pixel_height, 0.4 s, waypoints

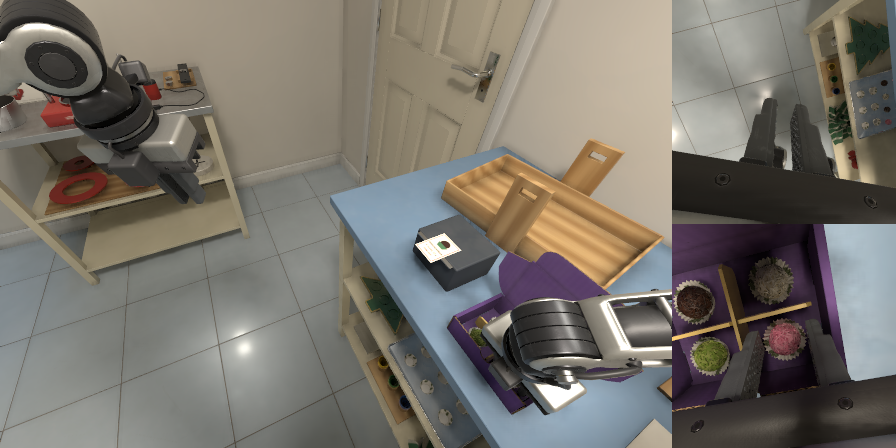R 276 486 154, 28 95 13, 41 0 -91, 38. L -211 267 326, 9 96 27, 100 -7 -7, 14. Base. Camera 513, 0 71 70, 100 0 0

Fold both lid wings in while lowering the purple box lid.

R524355084 L207181251485551475493 B500500500
